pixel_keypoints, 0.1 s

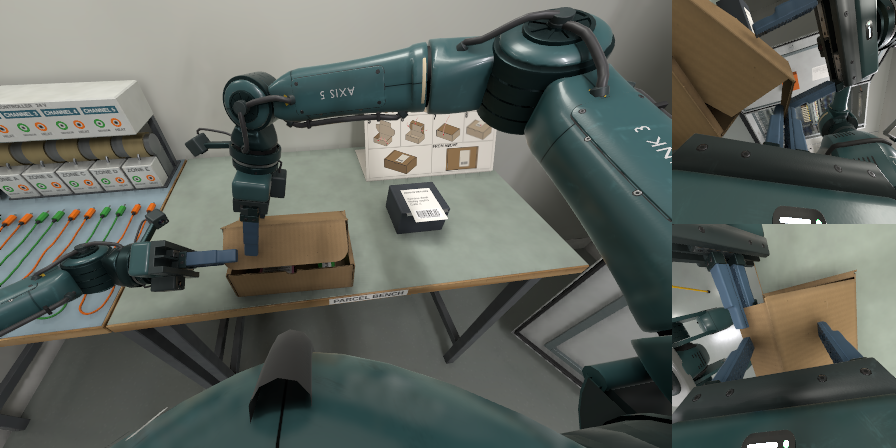R -140 8 448, -19 78 60, -10 -62 78, 90. L -171 53 418, 99 -8 8, 5 -26 -96, 4. Base. Head -8 46. Camera 1333, 0 -70 -72

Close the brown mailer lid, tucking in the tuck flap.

R419416514414539513422483505 L318556500391545488398549511 B500500500
